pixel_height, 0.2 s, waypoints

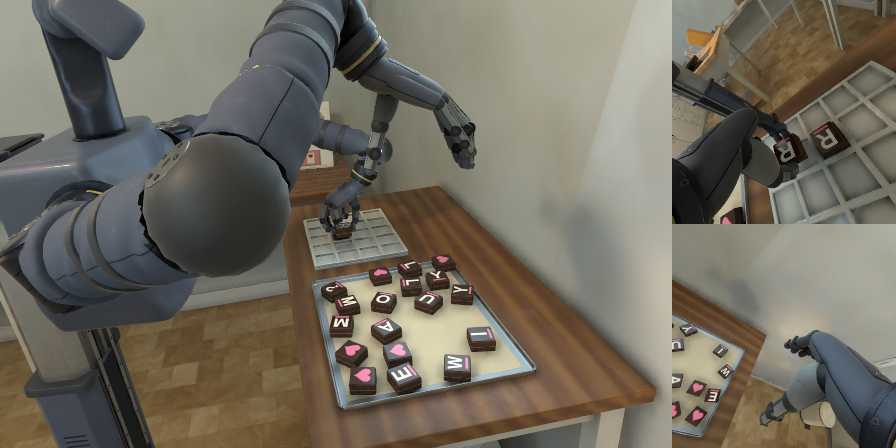R 82 193 606, 0 100 0, 100 0 5, 96, tips 15 -12 123, 21 106 124, 4 106 125, -13 107 122, -28 104 102. L -37 535 1175, 0 100 0, 99 0 16, 38, tips 15 -20 124, 24 -73 125, 6 -73 125, -10 -41 61, -21 -40 55. Camera 601, -4 41 91, 99 10 0

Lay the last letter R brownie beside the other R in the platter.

R415160408 L342226066501500500485t500497500i500502500m500501500r500500500l500500500
